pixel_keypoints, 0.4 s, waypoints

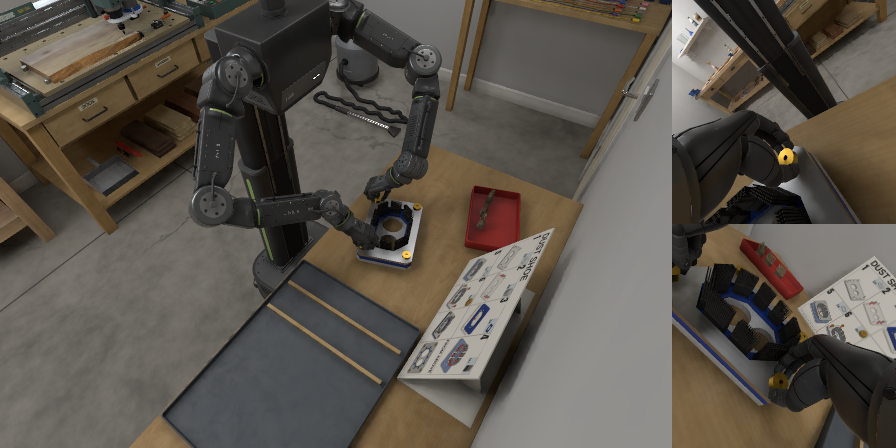R 81 60 1194, 5 63 78, 98 11 -15, 18, tips 12 23 104, 20 53 105, 5 55 106, -9 36 47, -18 35 43. L 135 -85 1310, 5 63 78, 95 22 -24, 18, tips 13 -24 104, 20 -53 105, 4 -55 105, -8 -36 47, -18 -35 42. Base. Camera 1873, -5 -63 -78

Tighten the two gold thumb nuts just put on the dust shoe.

R526486491518525491534525493t500496500i499503500m500503500r500500500l500500500 L542414491548456493533454492t499503500i500497500m500496500r500500500l500500500 B500500500
